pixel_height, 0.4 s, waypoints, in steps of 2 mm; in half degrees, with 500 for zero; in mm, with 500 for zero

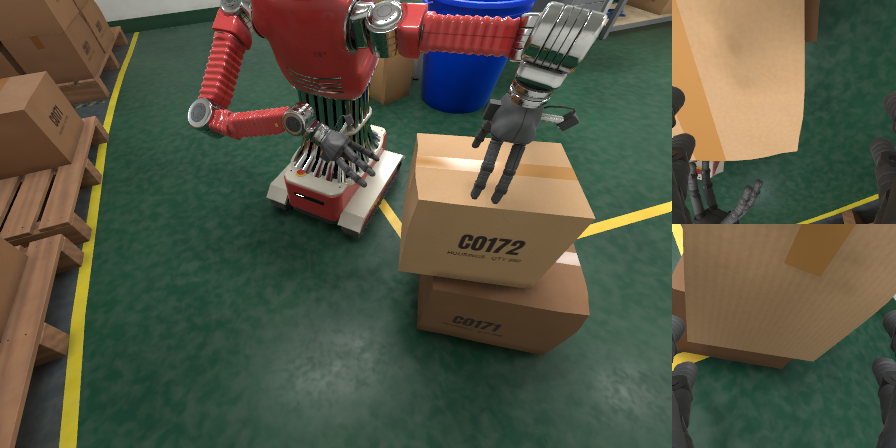R 70 562 666, 80 48 -37, -18 -40 -90, 126, tips 18 -74 147, 18 74 147, -18 74 147, -18 -74 147. L 279 403 473, -7 100 7, -27 4 -96, 126, tips 18 74 146, 18 -74 146, -18 -74 147, -18 74 147. Camera 1092, -3 77 64, 100 4 0

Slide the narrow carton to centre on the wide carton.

R363161271500500500500t500501500i500500500m500500500r500500500 L410174319493498484500t500500500m500500500r500500500
